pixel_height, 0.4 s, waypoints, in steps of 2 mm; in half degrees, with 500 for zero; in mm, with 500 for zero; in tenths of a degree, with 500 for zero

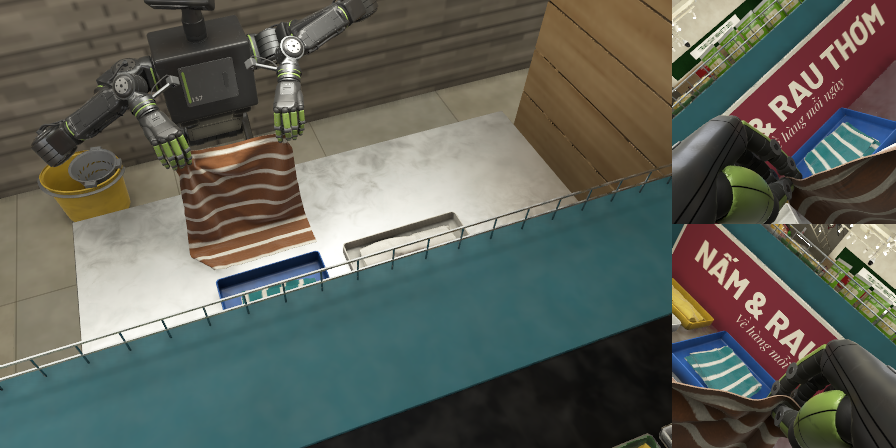R -408 1004 1044, 26 92 -31, 58 -40 -71, 0, tips 16 49 121, 25 54 125, 4 53 124, -13 50 122, -28 52 109. L -158 1002 1131, -1 92 -39, 1 39 92, 0, tips 16 -52 120, 24 -56 126, 3 -49 123, -12 -48 122, -28 -50 110. Base. Camera 2164, -2 77 64, 100 2 0

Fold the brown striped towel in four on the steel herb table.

R184165559510500509500t503523487i495482492m501493497r500500500l500500500 L282140560513500500500t504480488i495520491m501505497r500500500l500500500 B500500500
